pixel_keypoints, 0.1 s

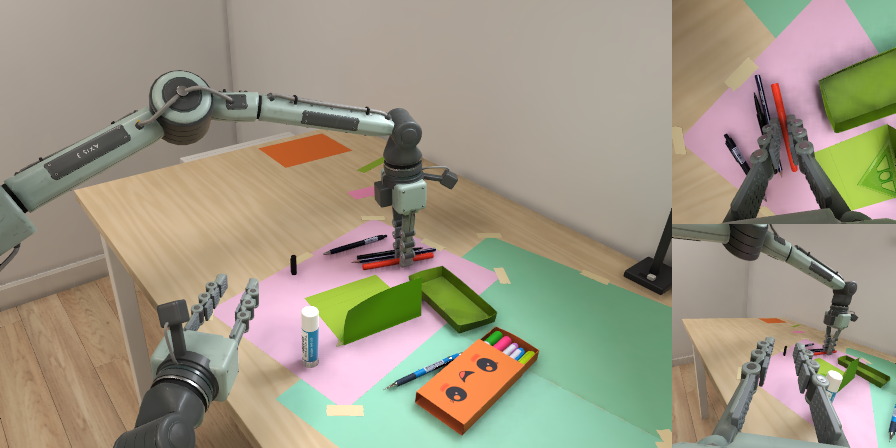R -133 88 746, 16 -50 85, 99 13 -10, 30. L 124 55 1037, 7 85 53, 30 49 -82, 10. Camera 589, 1 -86 -51

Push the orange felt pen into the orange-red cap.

R365695498379597498416603497 L566458500571552496562535504
